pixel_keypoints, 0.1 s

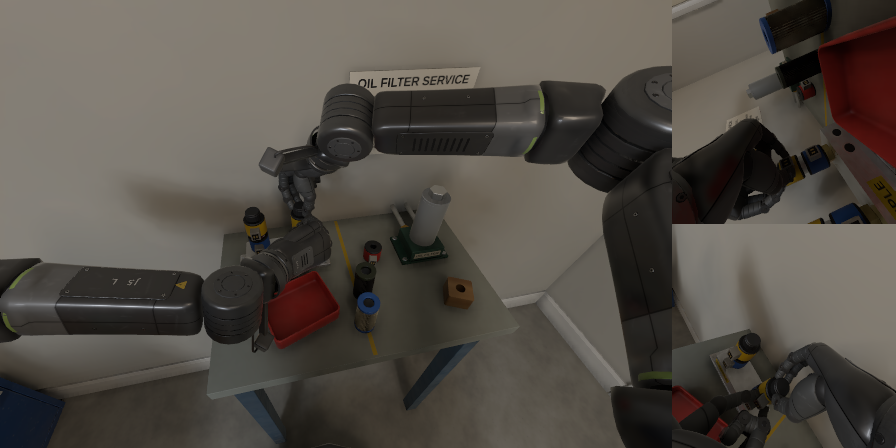R -69 -34 527, -3 72 69, -64 -54 55, 20, tips 15 29 124, 24 63 125, 6 64 124, -9 40 59, -21 40 54. L -61 13 527, -21 -43 88, -98 13 -16, 4, tips 15 -33 124, 16 -60 125, 7 -45 62, -10 -43 56, -22 -42 51. Base. Head -12 38. Camera 1308, 2 -71 -70

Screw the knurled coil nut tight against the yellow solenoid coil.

R458388502464478506463466498t502519494i499493498m500493498r500500498l500500499 L475561500463510501473507499t502486496i502514495m500500500r500500500l500500500 B500500500
